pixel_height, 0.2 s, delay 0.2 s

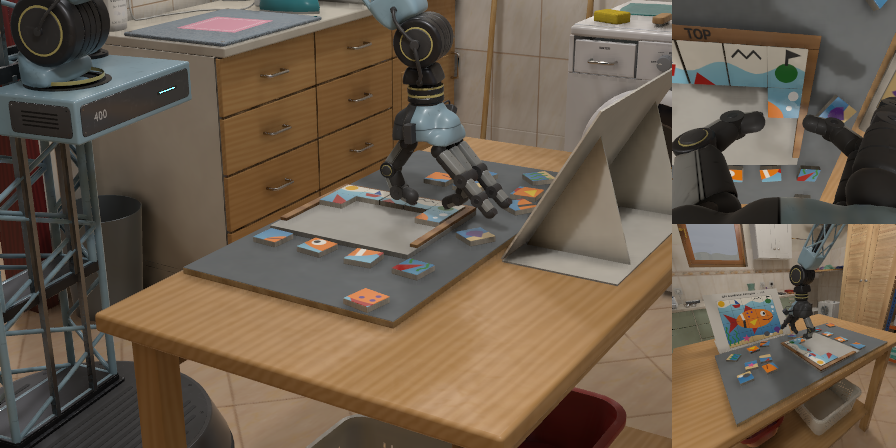R 142 612 1738, 4 100 -3, 84 -5 -55, 46, tips 0 -36 158, 30 123 159, 0 34 160, -30 125 157. Camera 667, -1 35 94, 100 3 0

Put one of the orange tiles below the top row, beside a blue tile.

R400216057501496501501t500500500i500503497m500500500r500500500
